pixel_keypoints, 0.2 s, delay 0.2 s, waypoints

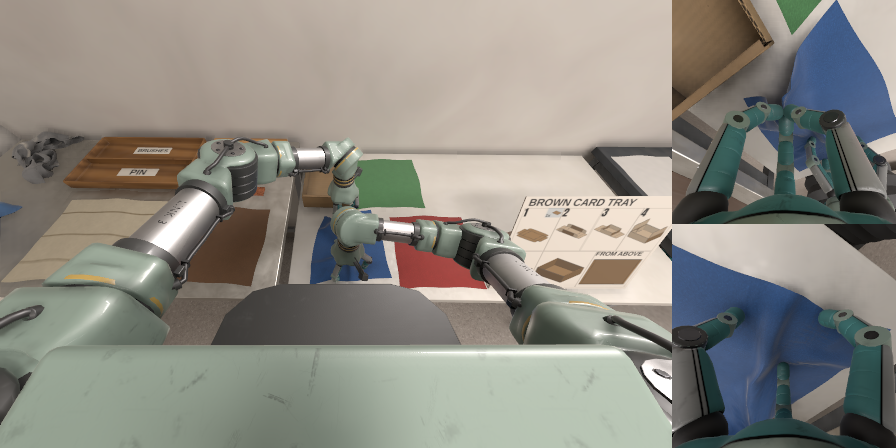R 33 132 723, -1 54 84, -100 -7 4, 91, tips 0 -57 147, 44 26 147, -45 25 147. L 22 -43 770, 0 54 84, 100 6 -4, 0, tips 0 8 145, 7 -6 145, -6 0 142. Base. Head 0 57. Camera 1494, 0 -54 -84

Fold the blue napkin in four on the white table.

R511536504525562503494559503t500500500i490495500m501501500 L507445501512480500499478501t500477484i470518474m526512478 B500500500
